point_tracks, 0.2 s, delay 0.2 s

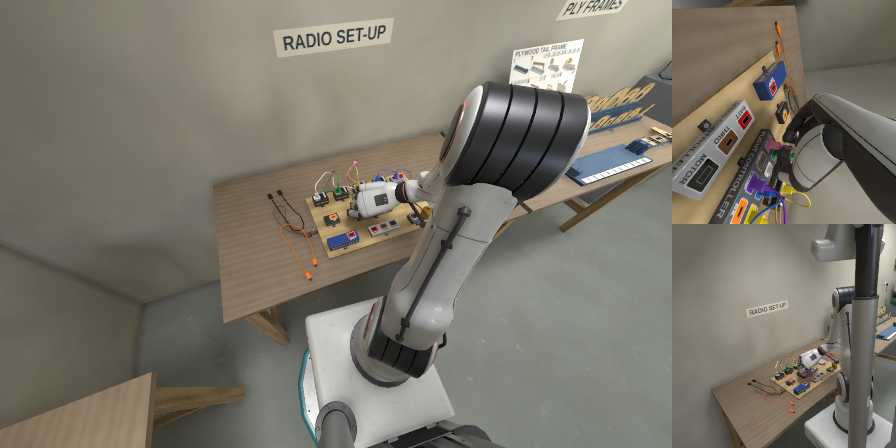R 95 -67 857, -22 -8 97, -94 28 -19, 3, tips 24 49 154, 25 86 156, 9 61 98, -14 59 85, -31 57 77. Base. Camera 715, 0 -58 -81
0: (372.0, 205.6, 0.740)
1: (362.7, 204.8, 0.859)
2: (357.1, 206.4, 0.855)
3: (0.024, 0.049, 0.154)
4: (0.025, 0.086, 0.156)
5: (0.009, 0.061, 0.098)
6: (-0.014, 0.059, 0.085)
7: (-0.031, 0.057, 0.077)
base: (0.000, 0.000, 0.000)

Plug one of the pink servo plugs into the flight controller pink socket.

0: (371.9, 205.5, 0.742)
1: (362.3, 204.8, 0.861)
2: (357.5, 206.2, 0.857)
3: (0.024, 0.053, 0.155)
4: (0.025, 0.081, 0.157)
5: (0.009, 0.062, 0.106)
6: (-0.014, 0.057, 0.093)
7: (-0.030, 0.056, 0.084)
